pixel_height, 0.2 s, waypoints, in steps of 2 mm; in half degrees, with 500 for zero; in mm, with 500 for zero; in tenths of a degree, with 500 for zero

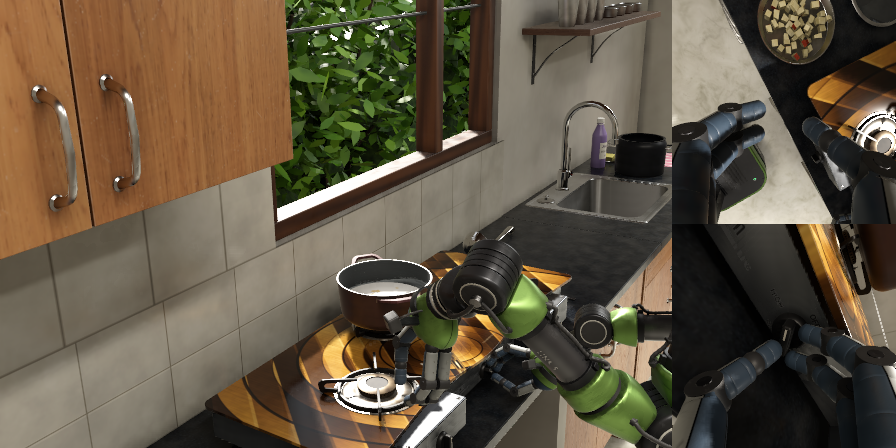R 312 828 1449, -76 37 53, -5 -85 52, 7, tips 0 -10 145, 12 21 147, -12 7 146. L 86 586 993, -30 95 5, -39 -17 90, 31, tips 0 25 145, 12 -24 147, -12 -24 147. Base. Camera 1638, -1 32 95, 100 4 0

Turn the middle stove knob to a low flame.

R492371405518491486493t500503499i500492498m500500500 L408386526500500500501t500500500i500500500m500500500 B500500500
